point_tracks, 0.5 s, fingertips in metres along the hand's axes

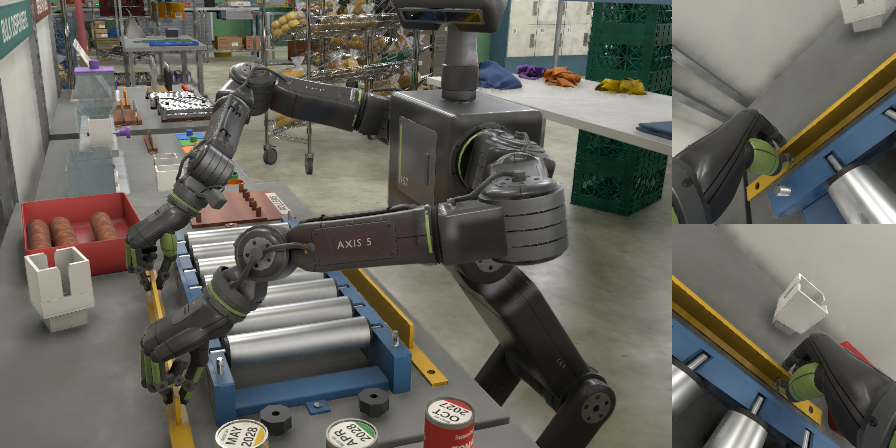R -316 102 1215, -7 95 30, -90 7 -43, 0, tips 15 36 124, 17 53 125, 6 44 73, -10 40 65, -21 39 59. L -201 212 882, -9 95 31, 98 2 20, 0, tips 15 -37 125, 16 -54 126, 6 -44 73, -10 -40 65, -21 -39 59. Base. Camera 1457, 0 -95 -32
0: (150.2, 215.4, 1.179)
1: (156.7, 281.5, 1.219)
2: (144.9, 282.7, 1.211)
3 thumb: (0.015, 0.036, 0.124)
4 index: (0.017, 0.053, 0.125)
5 middle: (0.006, 0.044, 0.073)
6 ring: (-0.010, 0.040, 0.065)
7 little: (-0.021, 0.039, 0.059)
10: (175.4, 304.9, 0.845)
11: (182.0, 392.5, 0.884)
12: (165.5, 392.9, 0.880)
13 thumb: (0.015, -0.037, 0.125)
14 index: (0.016, -0.054, 0.126)
15 middle: (0.006, -0.044, 0.073)
16 ring: (-0.010, -0.040, 0.065)
17 little: (-0.021, -0.039, 0.059)
base: (0.000, 0.000, 0.000)

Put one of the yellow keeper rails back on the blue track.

0: (149.3, 204.7, 1.173)
1: (155.8, 271.6, 1.213)
2: (143.9, 272.7, 1.204)
3 thumb: (0.020, 0.077, 0.101)
4 index: (0.025, 0.016, 0.100)
5 middle: (0.006, 0.044, 0.068)
6 ring: (-0.010, 0.040, 0.059)
7 little: (-0.020, 0.040, 0.055)
10: (174.2, 290.4, 0.839)
11: (180.9, 379.3, 0.878)
12: (164.3, 379.6, 0.874)
13 thumb: (0.021, -0.080, 0.101)
14 index: (0.025, -0.015, 0.099)
15 middle: (0.006, -0.044, 0.068)
16 ring: (-0.010, -0.040, 0.061)
17 little: (-0.020, -0.039, 0.055)
